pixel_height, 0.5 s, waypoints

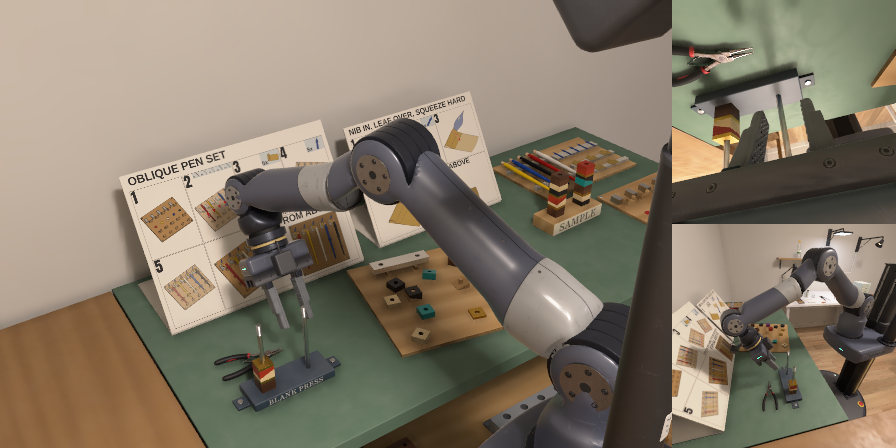R -105 791 997, 29 85 -44, 84 0 55, 36. Base. Camera 876, -2 52 85, 100 4 0

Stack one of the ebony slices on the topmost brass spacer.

R373272073501492499500 B500500500
